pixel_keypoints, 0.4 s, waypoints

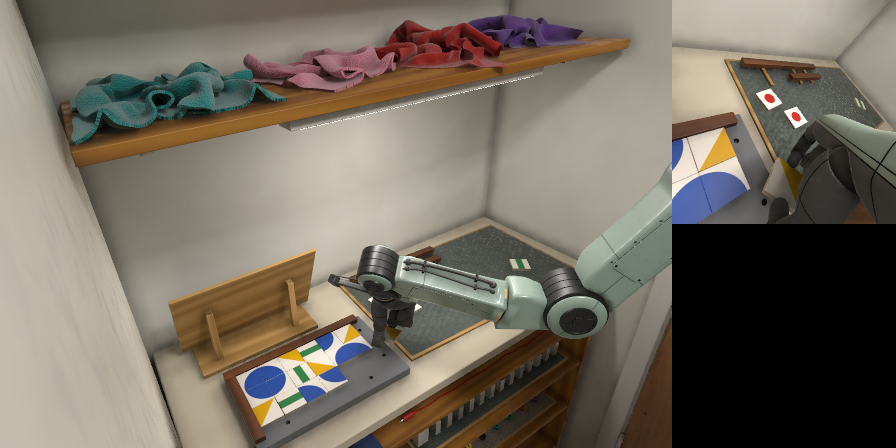R 117 257 986, -2 94 35, 49 -29 82, 27, tips 21 25 129, 22 88 130, 8 54 76, -14 51 67. Camera 769, -6 -88 -48

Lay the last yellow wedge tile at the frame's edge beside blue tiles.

R530624460520698470529689454t500506499i501493498m500499501r500499501
